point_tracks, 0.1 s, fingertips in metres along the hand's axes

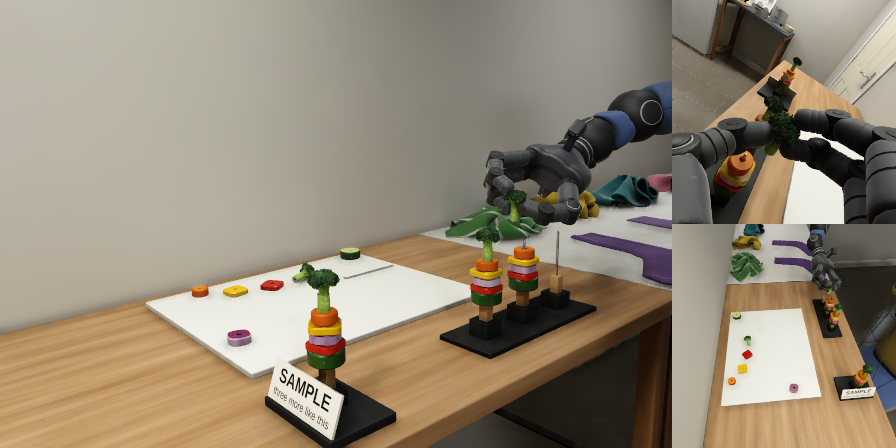R 253 -29 870, -68 43 -59, -72 -52 46, 10, tips 0 -20 158, 15 18 159, -15 7 159. Camera 349, -4 -98 -21
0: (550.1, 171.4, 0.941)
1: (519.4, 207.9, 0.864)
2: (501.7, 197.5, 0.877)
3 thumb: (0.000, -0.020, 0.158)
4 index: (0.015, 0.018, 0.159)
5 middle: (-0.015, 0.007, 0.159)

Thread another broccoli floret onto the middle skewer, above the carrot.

0: (562.2, 177.4, 0.931)
1: (529.1, 209.2, 0.853)
2: (516.9, 202.3, 0.862)
3 thumb: (0.000, -0.013, 0.154)
4 index: (0.015, 0.011, 0.156)
5 middle: (-0.015, 0.002, 0.156)
